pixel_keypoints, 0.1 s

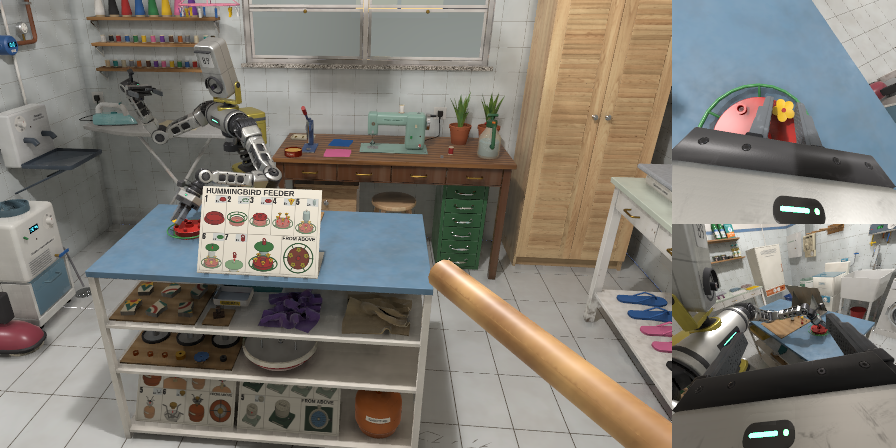R -882 -611 2376, 72 35 -60, -69 24 -68, 110. L -634 -14 2001, -49 86 -15, -70 -29 65, 29. Base. Camera 880, 0 -91 -42

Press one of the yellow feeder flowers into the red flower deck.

R301298500 L358459503340496499343498508 B500500500
